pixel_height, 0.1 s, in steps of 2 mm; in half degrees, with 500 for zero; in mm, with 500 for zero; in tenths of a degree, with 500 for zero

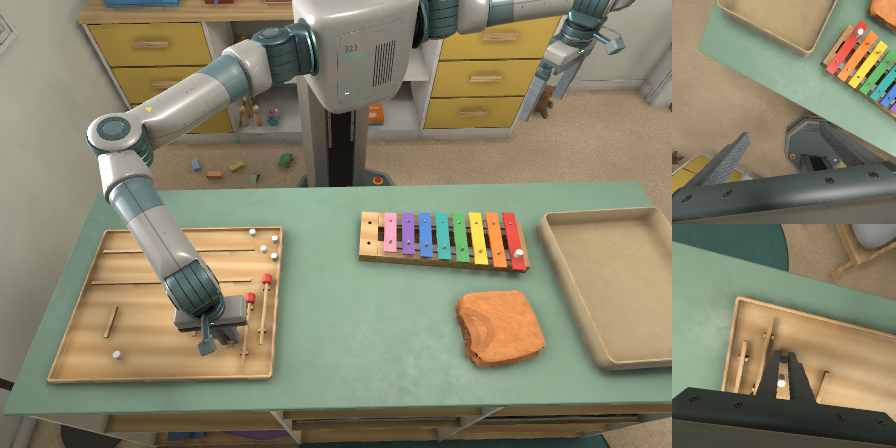R -249 855 286, 0 100 0, -99 0 -11, 15. L 508 631 800, 0 100 0, -79 0 -61, 128. Base. Camera 1658, -1 82 57, 100 1 0

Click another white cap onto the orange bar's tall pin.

R228336404500500500494 L541103513 B500500500
